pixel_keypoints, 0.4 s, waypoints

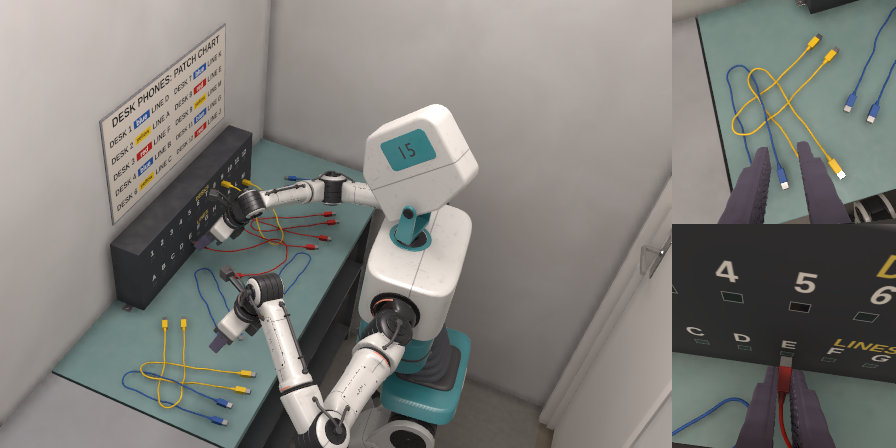R -383 55 1998, -63 41 66, 37 -58 72, 13. L -259 263 1576, -46 51 73, 50 -53 69, 28. Camera 1472, 12 -74 -66

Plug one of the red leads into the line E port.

R385499501361528503365522499 L404640500
